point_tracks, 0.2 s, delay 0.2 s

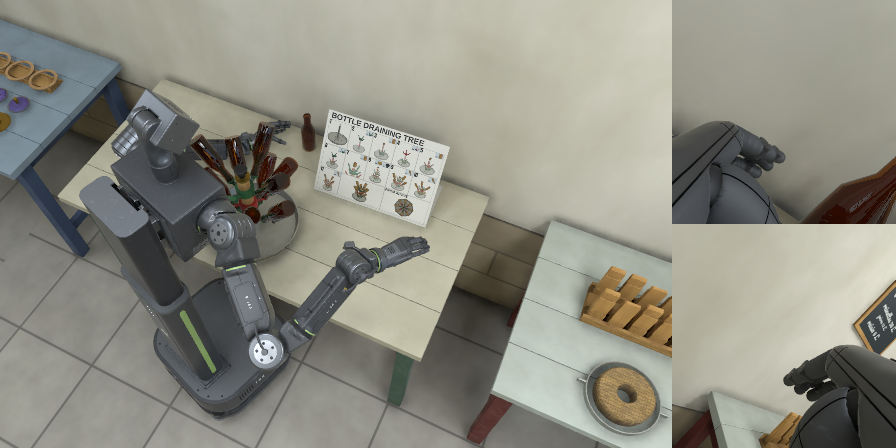R 194 76 1600, 49 23 84, 73 -64 -25, 81, tips 12 -10 103, 17 88 105, 4 89 105, -10 90 103, -24 88 86. L -184 -336 2189, 99 12 -1, -11 84 -54, 81, tips 13 10 103, 17 -86 105, 3 -89 105, -10 -89 102, -23 -84 88. Base. Camera 1727, -1 -54 -84
0: (388.5, 242.2, 1.499)
1: (393.0, 263.0, 1.612)
2: (421.5, 239.7, 1.587)
3: (0.012, -0.010, 0.103)
4: (0.017, 0.088, 0.105)
5: (0.004, 0.089, 0.105)
6: (-0.010, 0.090, 0.103)
7: (-0.024, 0.088, 0.086)
10: (252.6, 127.8, 2.191)
11: (282.8, 142.2, 2.162)
12: (287.0, 121.5, 2.216)
13: (0.013, 0.010, 0.103)
14: (0.017, -0.086, 0.105)
15: (0.003, -0.089, 0.105)
16: (-0.010, -0.089, 0.102)
17: (-0.023, -0.084, 0.088)
base: (0.000, 0.000, 0.000)

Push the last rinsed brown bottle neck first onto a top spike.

0: (388.5, 242.2, 1.499)
1: (393.1, 263.1, 1.612)
2: (421.6, 239.7, 1.587)
3: (0.012, -0.011, 0.104)
4: (0.017, 0.089, 0.105)
10: (268.6, 129.8, 2.189)
11: (299.3, 142.8, 2.165)
12: (302.6, 124.9, 2.211)
13: (0.013, 0.000, 0.104)
14: (0.018, -0.082, 0.105)
15: (0.003, -0.079, 0.105)
16: (-0.010, -0.080, 0.102)
17: (-0.023, -0.080, 0.089)
